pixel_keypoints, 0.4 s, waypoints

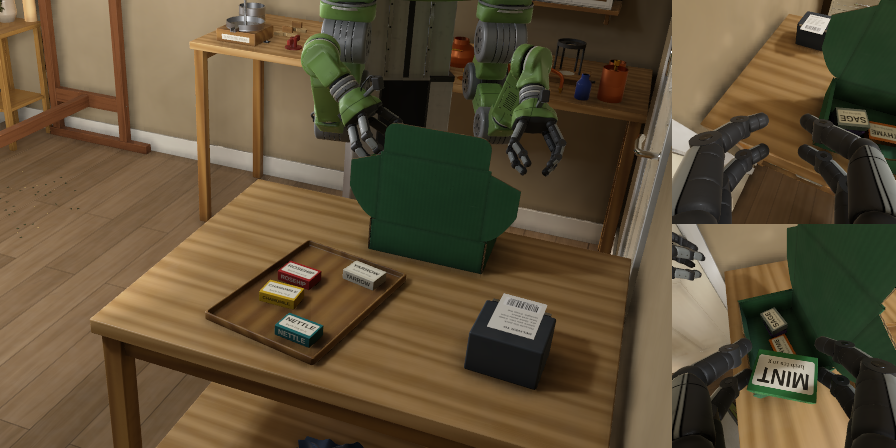R 113 -148 1647, 57 81 -10, -60 34 -72, 64, tips 18 -40 147, 18 40 146, -18 41 147, -18 -41 147. L 421 -123 1672, -5 92 -38, -100 -6 0, 31, tips 18 23 147, 18 -24 147, -18 -24 147, -18 24 147. Base. Camera 808, 5 -88 -46

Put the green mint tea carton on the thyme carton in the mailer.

R546367484591422497576445489t500500500i500500500m500488499r500511499 L696337500684410500711412500t500500500i500499500m500499500r500501500 B500500500
